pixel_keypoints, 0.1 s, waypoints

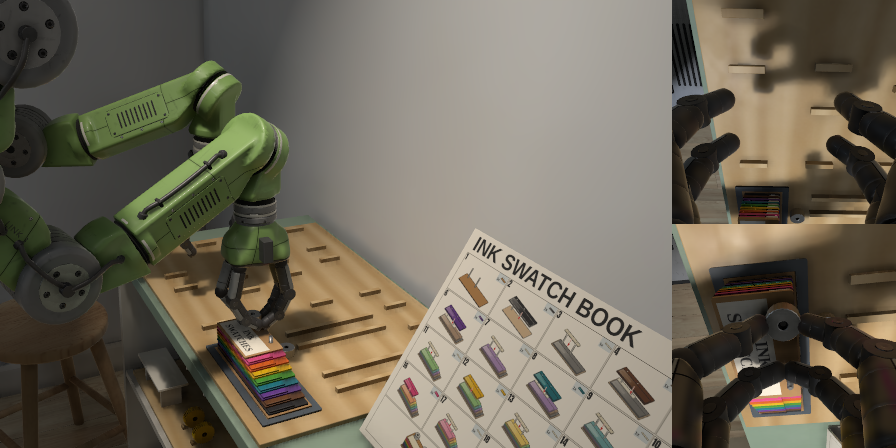R -114 136 1117, -1 95 31, 91 -12 41, 18, tips 19 -17 147, 18 17 147, -18 6 142, -18 -6 142. L -206 28 1288, -5 92 38, 88 -14 46, 69, tips 18 42 147, 18 -42 147, -18 -42 147, -18 42 147. Base. Camera 1368, 5 -92 -38

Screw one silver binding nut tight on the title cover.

R416522500408639504424639493t500515494i500479491m500492496r500508496 L376422500402518501349529500t500500500m500499500r500500500 B500500500
